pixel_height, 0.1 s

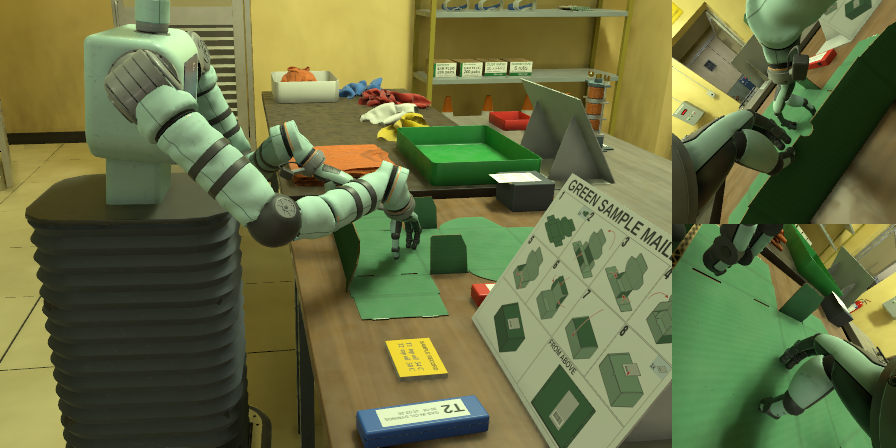R 148 550 1314, 1 100 0, 55 -1 84, 53, tips 12 5 104, 18 71 105, 4 71 104. L 24 481 1358, 21 98 -2, -97 21 13, 10, tips 16 -39 100, 18 -61 105, 4 -61 105. Base. Camera 564, 0 35 94, 100 0 0

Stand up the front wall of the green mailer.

R402254001499500501499t501502500i500500501m500501500 L335200105499513497513t500512503i500501500m500501500
